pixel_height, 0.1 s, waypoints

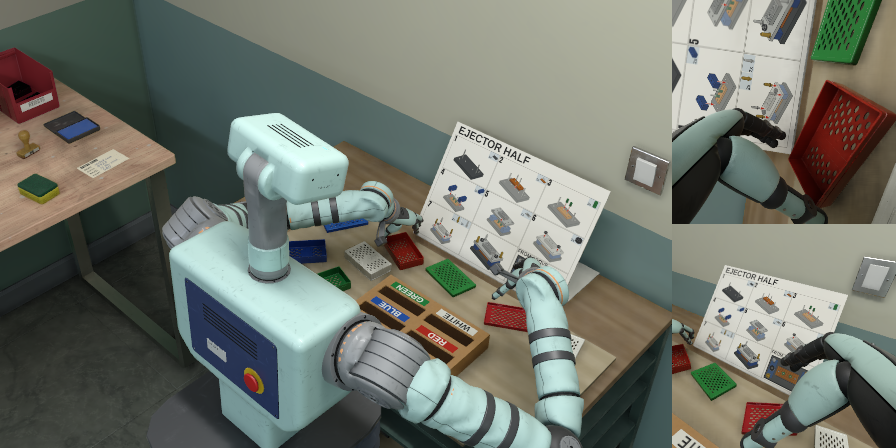R 325 1145 1260, -41 79 46, 61 -13 78, 78, tips 13 -7 104, 18 82 106, 3 86 105. L 132 1301 1606, -16 91 39, -94 -1 -35, 80, tips 13 7 104, 18 -86 105, 3 -86 105. Base. Camera 1353, -1 62 78, 100 2 0

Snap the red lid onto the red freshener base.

R507279208500500500501t500500500i500503499m500500500 L398240029500500500494t500494500i500503500m500506500 B500499500
